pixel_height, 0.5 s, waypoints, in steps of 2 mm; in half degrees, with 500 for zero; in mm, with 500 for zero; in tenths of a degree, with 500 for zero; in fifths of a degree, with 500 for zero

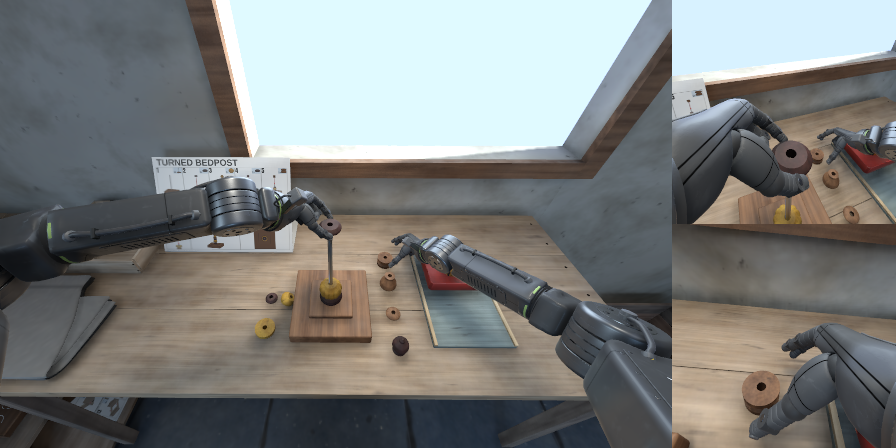R 174 596 527, -55 82 16, 29 0 96, 81, tips 13 -8 104, 20 87 105, 6 87 105, -8 34 55, -18 33 50. L -15 351 383, 65 76 1, -1 3 -100, 28, tips 13 -11 105, 12 -65 106, 5 -37 54, -9 -36 48, -18 -35 44. Base. Head 0 42. Camera 1432, 0 67 74, 100 0 0

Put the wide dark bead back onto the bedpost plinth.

R393252418t500500500i500500500m500500500r500500500l500500499 L328239520500500500485t500495500i500506500m500500503r500501502l501501502 B500500500 E499500
